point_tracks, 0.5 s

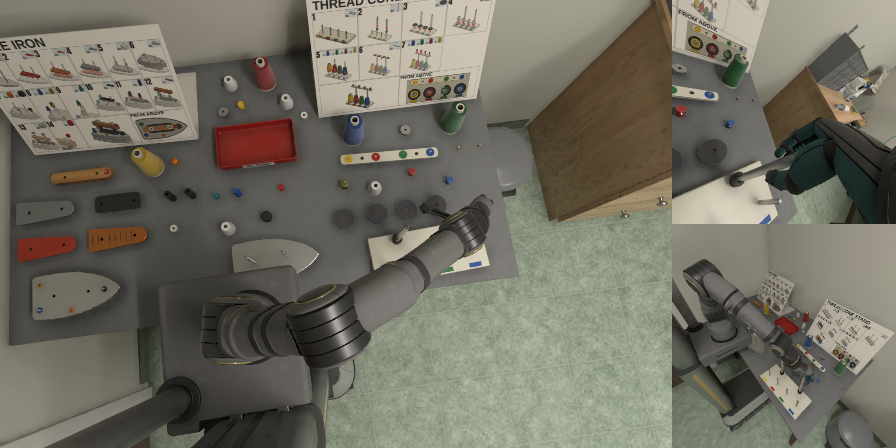R 281 -17 953, -2 23 97, 76 -63 16, 18, tips 12 24 104, 17 54 105, 4 54 105. Base. Camera 1095, 0 -20 -98
0: (485.7, 199.7, 0.836)
1: (460.0, 220.8, 0.950)
2: (472.5, 209.7, 0.956)
3: (0.012, 0.024, 0.104)
4: (0.017, 0.054, 0.105)
5: (0.004, 0.054, 0.105)
base: (0.000, 0.000, 0.000)

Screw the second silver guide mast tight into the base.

0: (488.6, 201.5, 0.827)
1: (472.6, 223.4, 0.941)
2: (465.8, 207.2, 0.948)
